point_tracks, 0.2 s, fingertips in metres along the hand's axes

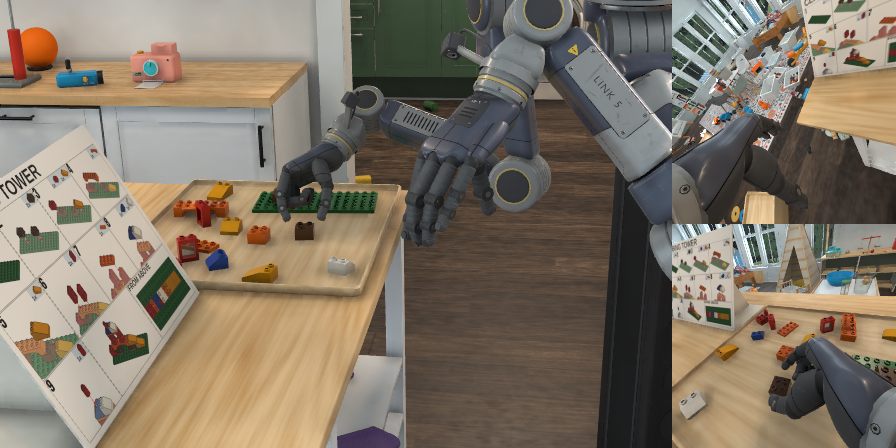R -55 -18 1662, 1 91 -40, -100 3 4, 27, tips 15 17 125, 15 76 125, 6 44 74, -10 40 65, -21 39 59. L 128 -7 1089, 3 94 35, 78 -24 57, 96, tips 15 12 123, 21 -106 124, 4 -106 125, -13 -107 122, -28 -104 102. Base. Camera 617, -4 -93 -36
0: (302.7, 150.0, 1.710)
1: (316.7, 212.1, 1.661)
2: (288.8, 213.0, 1.662)
3 thumb: (0.015, 0.017, 0.125)
4 index: (0.015, 0.076, 0.125)
5 middle: (0.006, 0.044, 0.074)
6 ring: (-0.010, 0.040, 0.065)
7 little: (-0.021, 0.039, 0.059)
10: (451.2, 111.3, 1.047)
11: (486.4, 204.5, 1.122)
12: (411.5, 229.4, 1.056)
13 thumb: (0.015, 0.012, 0.123)
14 index: (0.021, -0.106, 0.124)
15 middle: (0.004, -0.106, 0.125)
16 ring: (-0.013, -0.107, 0.122)
17 little: (-0.028, -0.104, 0.102)
base: (0.000, 0.000, 0.000)

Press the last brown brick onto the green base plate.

0: (301.3, 140.7, 1.676)
1: (316.8, 209.3, 1.656)
2: (288.6, 210.2, 1.658)
3 thumb: (0.016, 0.017, 0.125)
10: (451.3, 111.5, 1.047)
11: (486.5, 204.8, 1.122)
12: (411.6, 229.6, 1.056)
